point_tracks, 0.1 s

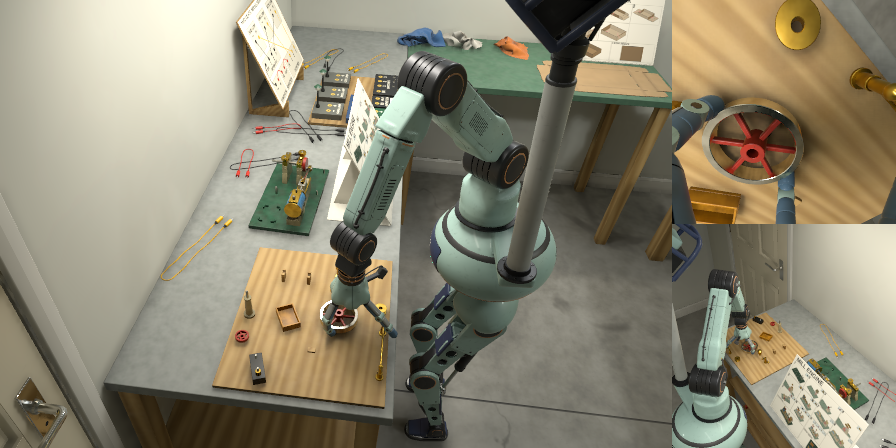R 29 230 1227, -3 77 64, 8 64 -76, 136, tips 0 -67 145, 98 56 126, -40 26 148. Base. Camera 1853, 3 -76 -65
0: (349.5, 285.1, 1.150)
1: (344.1, 295.4, 1.287)
2: (350.3, 347.0, 1.168)
3: (0.000, -0.067, 0.145)
4: (0.098, 0.056, 0.126)
5: (-0.040, 0.026, 0.148)
base: (0.000, 0.000, 0.000)

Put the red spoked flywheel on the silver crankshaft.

0: (349.5, 284.9, 1.150)
1: (344.4, 297.5, 1.281)
2: (350.0, 344.2, 1.173)
3: (0.000, -0.047, 0.147)
4: (0.098, 0.056, 0.127)
5: (-0.031, 0.006, 0.145)
